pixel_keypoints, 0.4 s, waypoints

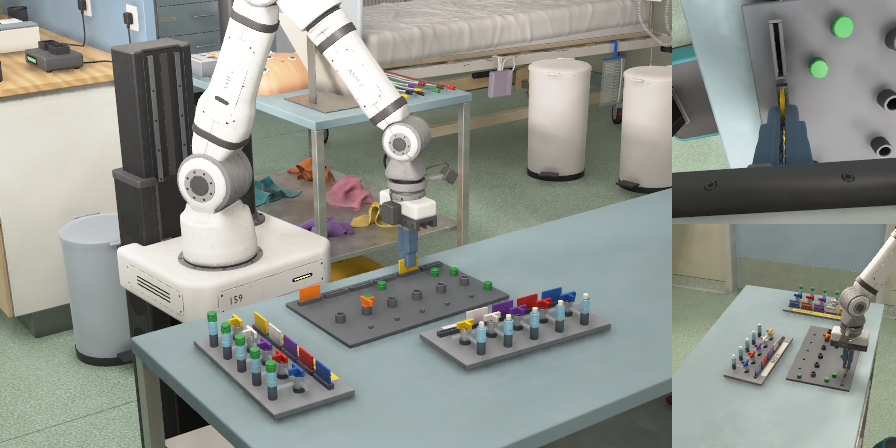R 130 63 1910, 3 94 33, 54 26 -80, 2. Base. Camera 1604, -3 -94 -34

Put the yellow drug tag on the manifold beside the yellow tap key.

R572437489570532488575536490 B500500500
